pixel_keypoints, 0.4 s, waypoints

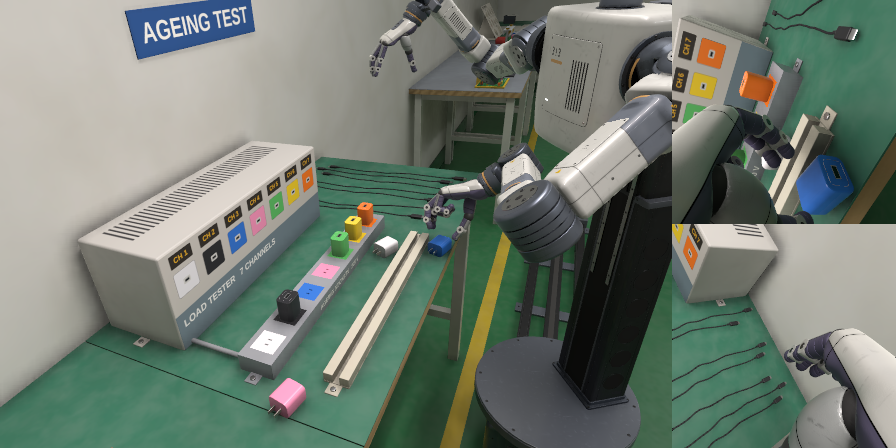R 172 -451 1330, 7 87 49, -99 14 -10, 96, tips 15 -12 123, 21 106 124, 4 106 125, -13 107 122, -28 104 102. L 254 12 1068, -34 92 20, 75 40 -53, 48, tips 15 -15 124, 24 -78 125, 6 -78 125, -10 -40 66, -21 -39 60. Base. Camera 608, -7 -87 -49

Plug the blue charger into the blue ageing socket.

R557204500 L624456519616534521594518517t500500500i500500500m500500500r500500501l501500500 B500500500
